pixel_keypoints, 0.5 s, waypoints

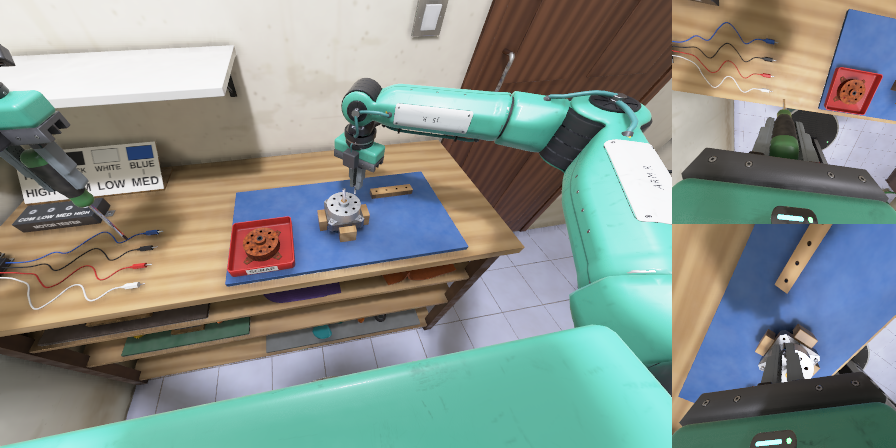R 54 -108 650, 0 64 77, 81 45 -37, 8. L -418 -66 378, 0 64 77, 99 -12 10, 29. Base. Head -10 50. Camera 550, 0 -64 -77

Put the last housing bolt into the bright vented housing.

R521388526516443520522447525 L145314499235433496221435503 B500500500
